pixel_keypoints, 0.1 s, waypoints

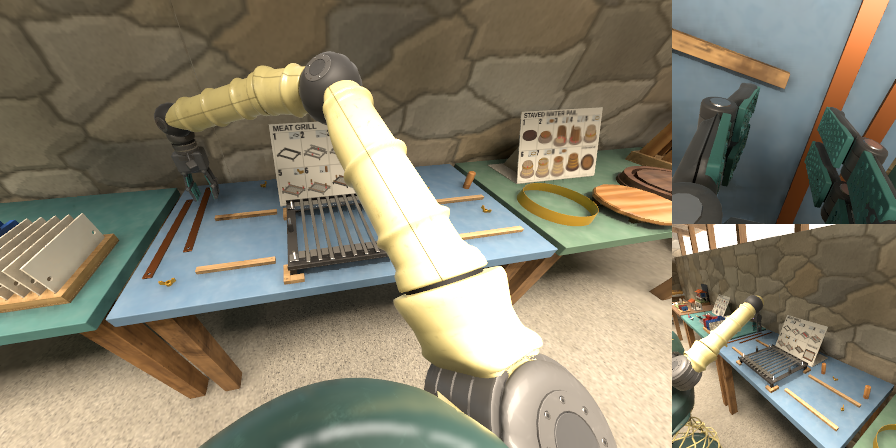R -445 -109 765, 0 76 64, -97 16 -18, 49. Base. Head -31 41. Camera 522, 0 -76 -65

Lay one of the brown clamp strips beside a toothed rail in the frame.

R339404515365452513345455517 B500500500 E502500
